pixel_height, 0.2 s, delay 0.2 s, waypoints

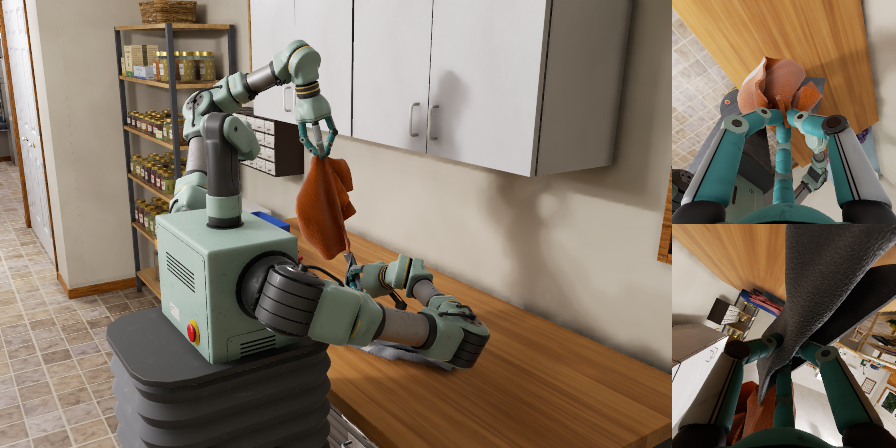R 58 610 1553, -47 42 78, -85 0 -52, 4, tips 0 -9 147, 0 8 144, -10 6 146. L -33 271 1595, 21 97 14, 81 -26 52, 4, tips 0 10 145, 8 -4 144, -9 -5 145. Base. Camera 765, 0 28 96, 100 -1 0

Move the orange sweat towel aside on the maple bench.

R357289138499500500516t500523485i482481483m527485480 L321150498500500500506t500482490i480511485m523513483 B500500500
